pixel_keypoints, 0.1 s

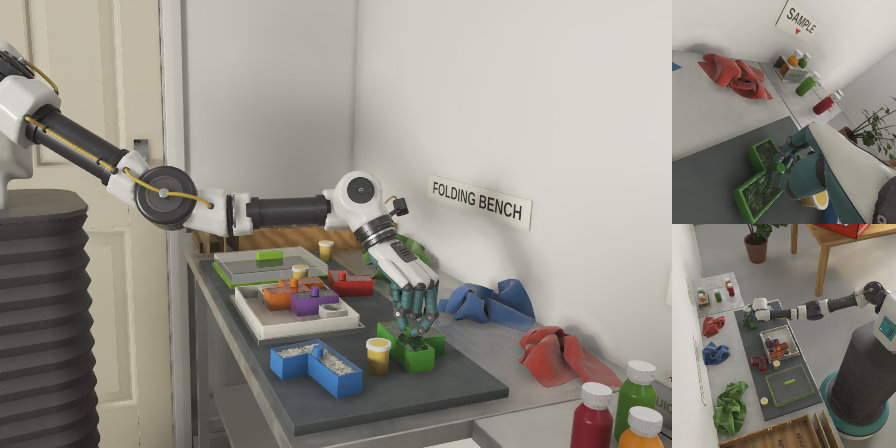R 120 161 952, -2 98 21, 77 15 -61, 9, tips 15 33 124, 24 56 126, 7 58 125, -10 40 64, -21 39 58. Base. Camera 421, 3 -98 -21

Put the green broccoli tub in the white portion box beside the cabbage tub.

R578539499568646496579651502t501506499i499497499m499498499r500500497l500500498 B500500500
